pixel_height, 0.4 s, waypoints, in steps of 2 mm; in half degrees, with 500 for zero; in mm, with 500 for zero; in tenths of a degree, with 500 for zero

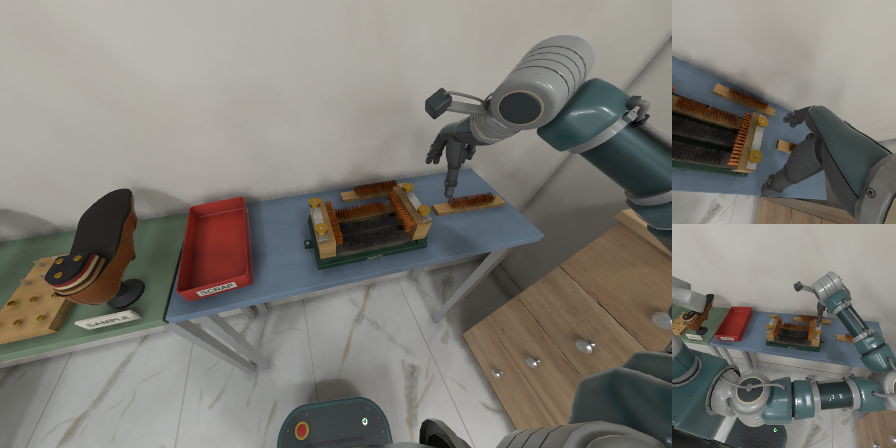R 220 284 393, 0 100 -1, 3 1 100, 96, tips 15 -12 123, 24 105 124, 6 106 125, -10 40 66, -22 39 60. Base. Camera 1299, 0 75 67, 100 0 0

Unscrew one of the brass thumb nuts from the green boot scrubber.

R438176504t500502501i500497500m500498500r500500501l501500500
